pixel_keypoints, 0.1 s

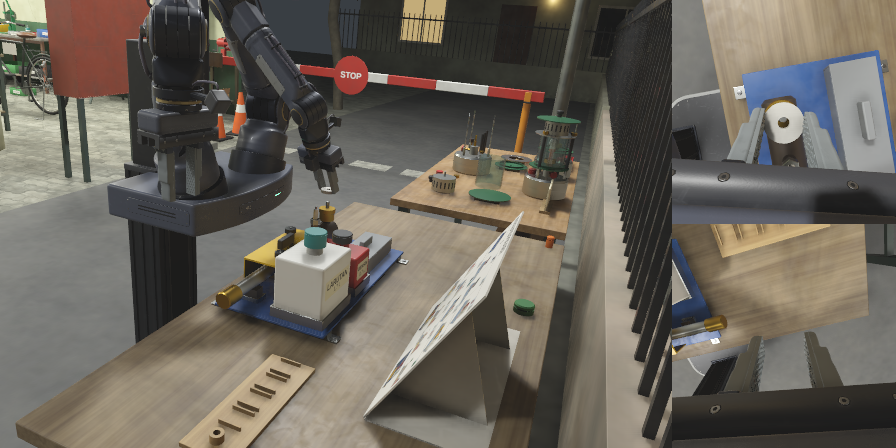R -233 -52 826, -8 93 35, -56 25 -79, 36. L -19 -98 1429, 20 76 62, 76 28 -58, 35. Base. Camera 592, 7 -94 -35

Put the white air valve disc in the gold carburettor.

R344328500 L482390503498451504485444501 B500500500
